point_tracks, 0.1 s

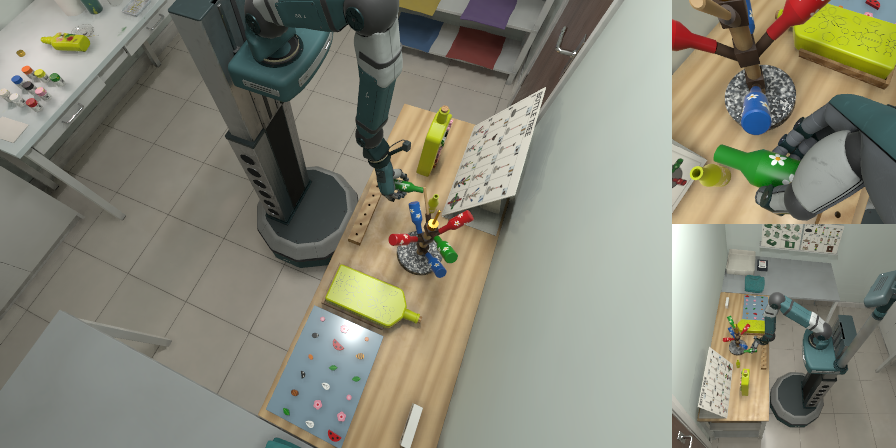R 212 -117 1118, 67 5 74, -23 96 14, 27, tips 15 24 125, 21 67 126, 4 65 125. Base. Camera 1163, -6 -40 -91
0: (380.6, 180.1, 1.029)
1: (404.4, 178.3, 1.115)
2: (400.6, 192.9, 1.121)
3: (0.015, 0.024, 0.125)
4: (0.021, 0.067, 0.126)
5: (0.004, 0.065, 0.125)
base: (0.000, 0.000, 0.000)

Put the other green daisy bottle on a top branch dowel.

0: (385.3, 169.6, 0.979)
1: (408.0, 170.2, 1.069)
2: (402.9, 179.6, 1.079)
3: (0.016, 0.036, 0.122)
4: (0.020, 0.058, 0.124)
5: (0.004, 0.063, 0.124)
